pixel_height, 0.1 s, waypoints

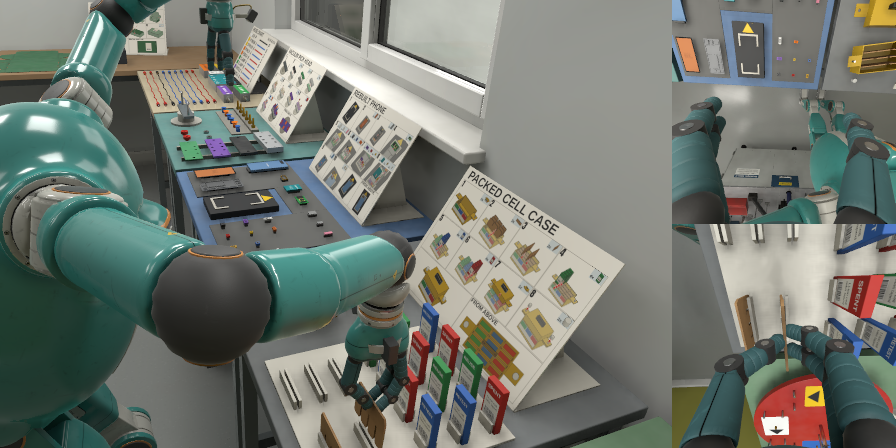R 79 595 599, 0 100 -1, 92 0 38, 0, tips 0 -6 145, 12 8 147, -12 8 146. L -239 291 1266, 0 100 0, 38 -1 -92, 126, tips 0 75 145, 12 -74 147, -12 -74 147. Base. Camera 696, 2 46 89, 100 -5 0

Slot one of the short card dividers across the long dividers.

R364366131500482500500t500515492i500486494m500488494 L221070405500500500500 B500500500
